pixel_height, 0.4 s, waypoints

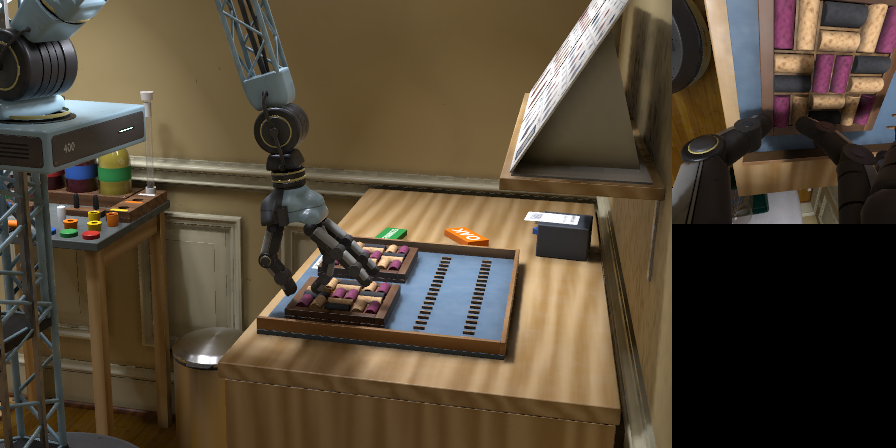R -51 547 1538, 14 99 -4, 96 -14 -24, 26, tips 0 -26 176, 30 122 159, 0 24 178, -30 121 160. Camera 616, 0 27 96, 100 -1 0

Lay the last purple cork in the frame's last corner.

R301238148498500501521t500489500i500502498m500510500r500503497
